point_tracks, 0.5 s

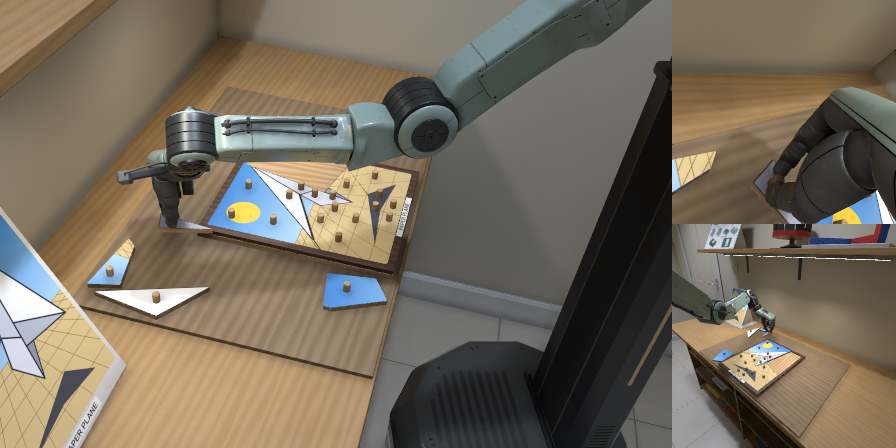R -288 -19 1267, -9 76 64, -36 -63 69, 0, tips 19 43 149, 22 70 150, 8 53 81, -13 49 72. Base. Camera 895, 8 -76 -64
0: (164.1, 155.2, 1.190)
1: (169.5, 215.7, 1.260)
2: (167.2, 208.5, 1.274)
3: (0.019, 0.043, 0.149)
4: (0.022, 0.070, 0.150)
5: (0.008, 0.053, 0.081)
6: (-0.013, 0.049, 0.072)
base: (0.000, 0.000, 0.000)

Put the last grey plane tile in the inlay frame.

0: (194.4, 137.0, 1.205)
1: (199.2, 197.7, 1.275)
2: (194.5, 191.3, 1.288)
3: (0.020, 0.048, 0.147)
4: (0.023, 0.065, 0.149)
5: (0.008, 0.053, 0.080)
6: (-0.013, 0.050, 0.071)
